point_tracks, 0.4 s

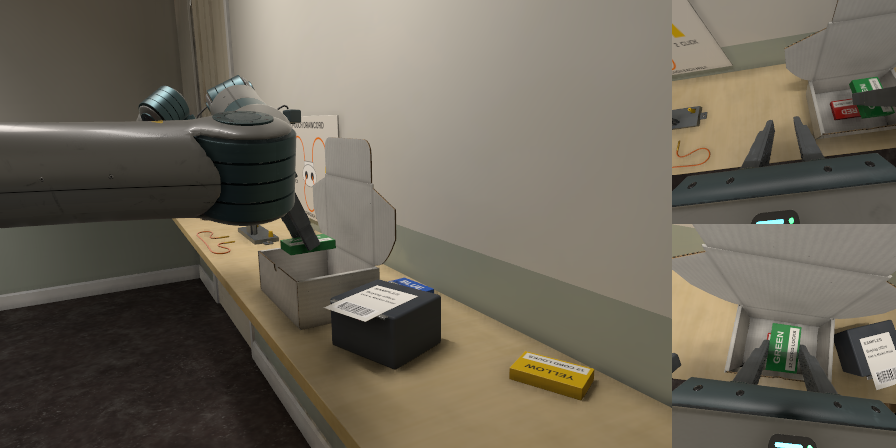R -56 24 901, 42 84 35, 41 18 -89, 54. L -172 -25 1046, 57 72 41, 42 18 -89, 36. Base. Camera 336, -4 -98 -21
0: (272.4, 177.9, 0.859)
1: (296.3, 232.7, 0.934)
2: (311.1, 241.0, 0.868)
10: (212.9, 166.4, 0.998)
11: (255.4, 213.0, 1.021)
12: (248.0, 208.8, 1.071)
base: (0.000, 0.000, 0.000)

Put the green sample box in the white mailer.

0: (283.0, 220.6, 0.878)
1: (305.5, 271.6, 0.951)
2: (319.3, 281.6, 0.892)
10: (212.9, 166.5, 0.998)
11: (255.5, 213.1, 1.021)
12: (248.0, 208.9, 1.071)
